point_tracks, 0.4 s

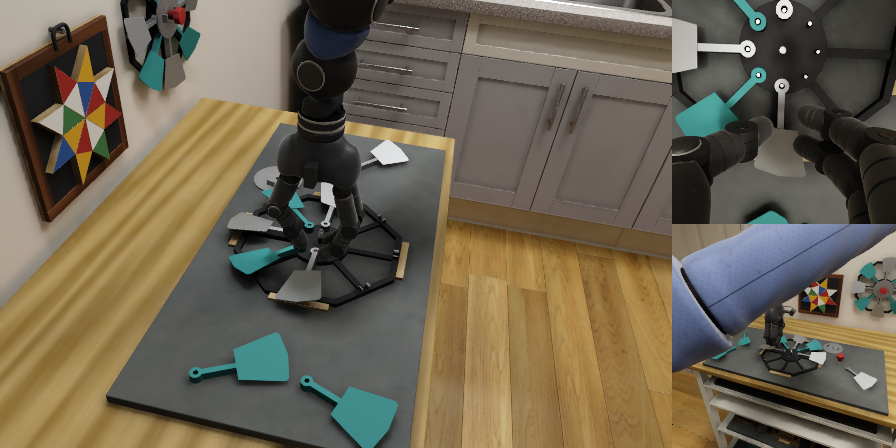R -32 22 827, -7 79 61, 97 20 -14, 19, tips 0 -21 177, 15 21 178, -15 20 178. Base. Camera 609, 7 -79 -61
0: (317.5, 168.5, 0.753)
1: (300.5, 235.7, 0.830)
2: (326.1, 240.9, 0.824)
3: (0.000, -0.021, 0.177)
4: (0.015, 0.021, 0.178)
5: (-0.015, 0.020, 0.178)
base: (0.000, 0.000, 0.000)

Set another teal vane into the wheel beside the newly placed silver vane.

0: (321.6, 201.4, 0.690)
1: (302.9, 274.4, 0.761)
2: (331.0, 272.5, 0.767)
3: (0.000, -0.021, 0.176)
4: (0.015, 0.021, 0.179)
